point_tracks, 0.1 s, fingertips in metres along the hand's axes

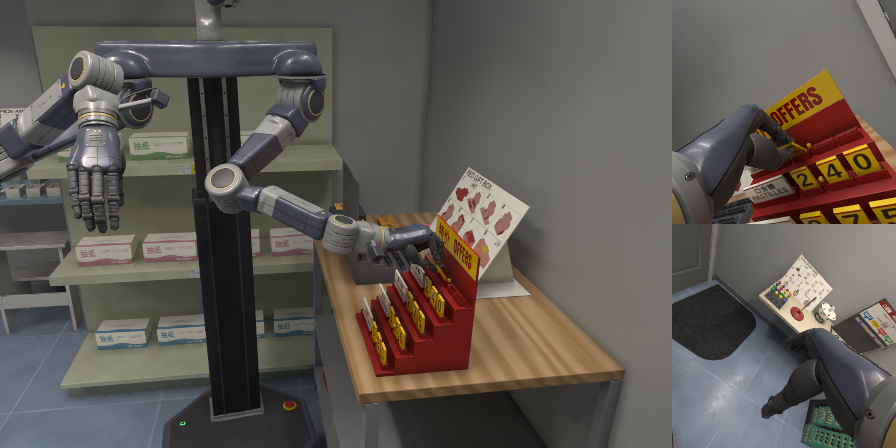R -366 -21 865, -1 94 35, 25 34 -90, 96, tips 15 -12 123, 21 106 124, 4 106 125, -13 107 122, -28 104 102. L 225 89 1172, 62 67 39, -74 68 1, 0, tips 15 -37 125, 23 -51 126, 6 -54 125, -10 -43 56, -22 -42 51. Base. Camera 700, 1 -94 -35
0: (102.8, 138.1, 0.822)
1: (118.1, 199.5, 0.917)
2: (109.0, 222.1, 0.812)
3 thumb: (0.015, -0.012, 0.123)
4 index: (0.021, 0.106, 0.124)
5 middle: (0.004, 0.106, 0.125)
6 ring: (-0.013, 0.107, 0.122)
7 little: (-0.028, 0.104, 0.102)
10: (404.6, 226.8, 1.125)
11: (431.8, 265.8, 1.173)
12: (438.5, 259.6, 1.172)
13 thumb: (0.015, -0.037, 0.125)
14 index: (0.023, -0.051, 0.126)
15 middle: (0.006, -0.054, 0.125)
16 ring: (-0.010, -0.043, 0.056)
17 little: (-0.022, -0.042, 0.051)
base: (0.000, 0.000, 0.000)

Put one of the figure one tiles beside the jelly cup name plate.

0: (102.7, 137.8, 0.823)
1: (118.0, 199.2, 0.917)
2: (108.8, 221.7, 0.812)
10: (405.3, 228.5, 1.127)
11: (432.5, 267.3, 1.175)
12: (439.1, 261.3, 1.174)
13 thumb: (0.018, -0.051, 0.120)
14 index: (0.022, -0.048, 0.124)
15 middle: (0.006, -0.050, 0.123)
17 little: (-0.021, -0.042, 0.051)
